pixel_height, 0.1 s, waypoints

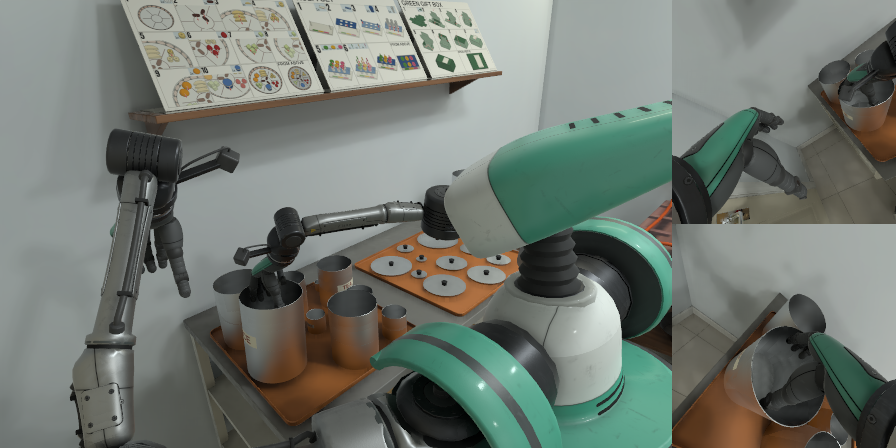R -180 484 745, 7 99 -8, -68 11 72, 96, tips 23 -2 126, 23 116 120, 5 112 125, -13 100 117, -19 34 62. L -269 269 514, 0 100 0, 64 0 -77, 96, tips 15 12 123, 21 -106 124, 4 -106 125, -13 -107 122, -28 -104 102. Base. Camera 664, -3 37 93, 100 7 0

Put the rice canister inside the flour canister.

R270301190500500500500t502469487i499509495m500516493r500499500l500500500 L169274395500500500500 B500500500
